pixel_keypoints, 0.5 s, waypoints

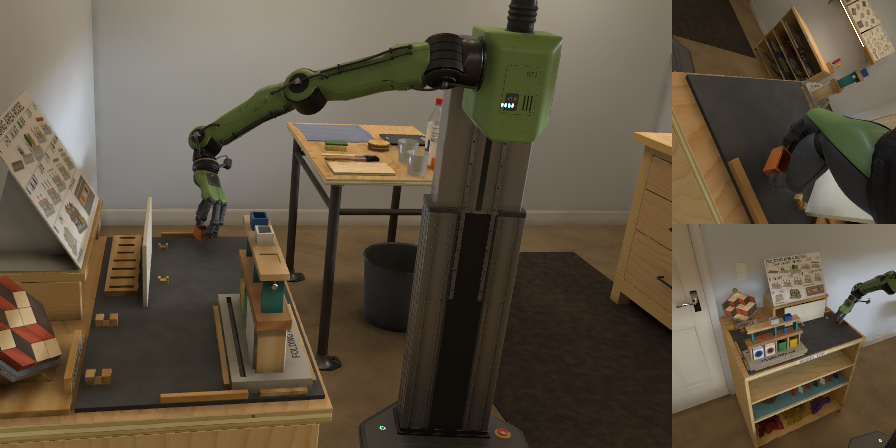R -322 12 1799, -35 93 13, 59 32 -74, 37, tips 16 21 124, 21 72 126, 4 72 125, -10 40 67. Base. Camera 701, 8 -94 -34

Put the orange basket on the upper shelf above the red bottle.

R382422493364489490373496496t500504499i500497500m500498499r500500500 B500500500
